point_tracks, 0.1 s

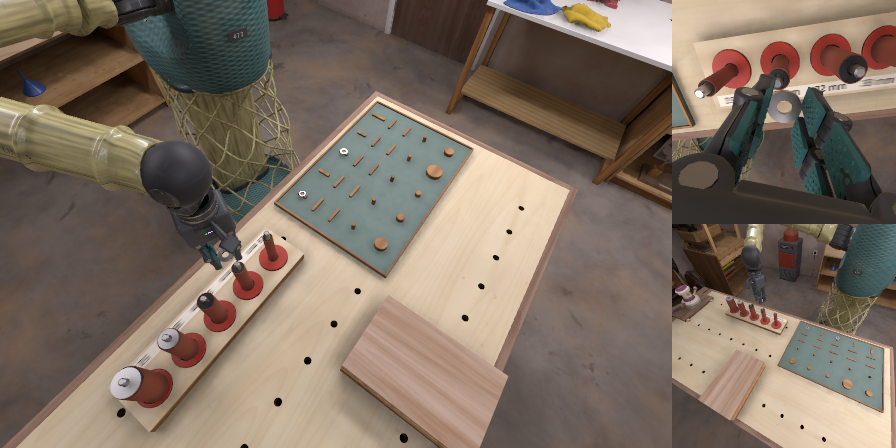R -218 51 632, -4 51 86, -87 41 -28, 28. Base. Camera 1697, 4 -51 -86
0: (202.7, 217.0, 0.529)
1: (233.9, 244.3, 0.639)
2: (210.1, 255.0, 0.626)
base: (0.000, 0.000, 0.000)

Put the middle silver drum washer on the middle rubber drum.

0: (179.7, 240.4, 0.504)
1: (208.9, 268.3, 0.610)
2: (198.0, 272.8, 0.604)
